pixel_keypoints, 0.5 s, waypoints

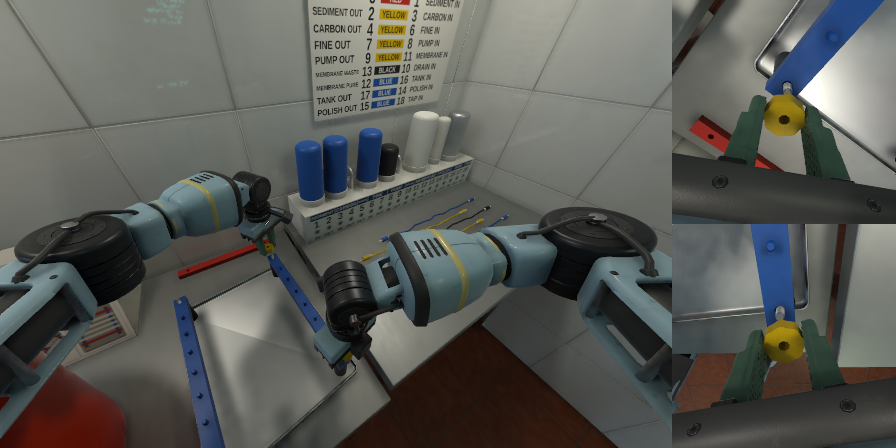R 18 259 454, 0 77 64, 73 -44 53, 30. L -207 71 681, 0 77 64, -47 56 -68, 31. Base. Head 0 40. Camera 615, 0 -77 -64

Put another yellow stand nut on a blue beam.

R505650553497701552510680539 L427498516431549520439537509 B500500500
